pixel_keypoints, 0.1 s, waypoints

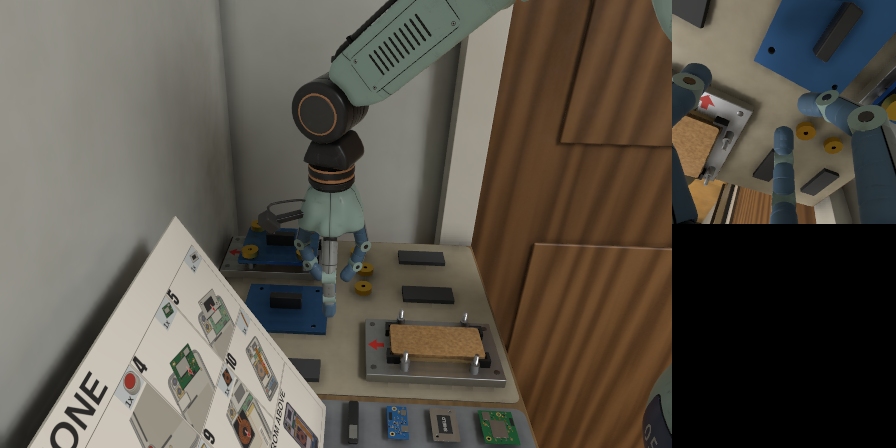R -6 75 754, 0 86 51, 5 -51 86, 59, tips 0 -69 146, 18 11 147, -19 11 148. Base. Camera 519, 2 -86 -50

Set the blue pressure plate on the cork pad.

R448466527448598528454547529t500499500i500500501m500500500 B500500500
